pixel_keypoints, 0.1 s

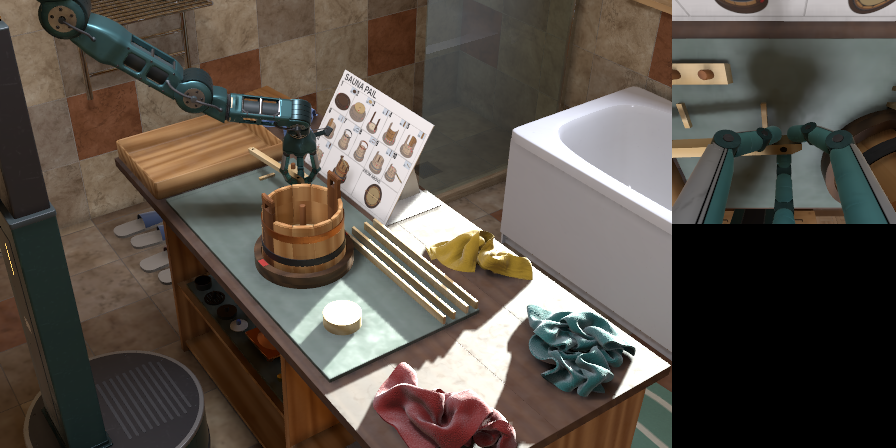R -96 -123 2386, 1 83 56, 5 56 -82, 14, tips 0 -12 149, 12 7 149, -17 10 152. Base. Camera 2184, -1 -83 -56

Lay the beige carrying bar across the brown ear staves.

R463373500464428497464434502t499505498i487500494m522488486 B500500500
